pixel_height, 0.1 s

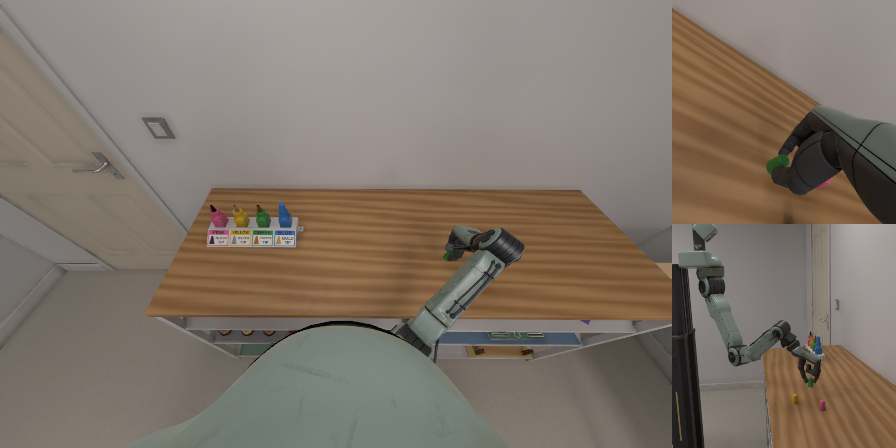R 408 680 429, 0 100 1, 24 -1 97, 7, tips 19 38 148, 22 75 150, 8 53 77, -13 50 69. Base. Head 5 50. Camera 758, 0 77 64, 100 0 0

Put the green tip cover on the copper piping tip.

R440247092499498500493t501510497i501490497m500500500r500500499 B500500500 E501500
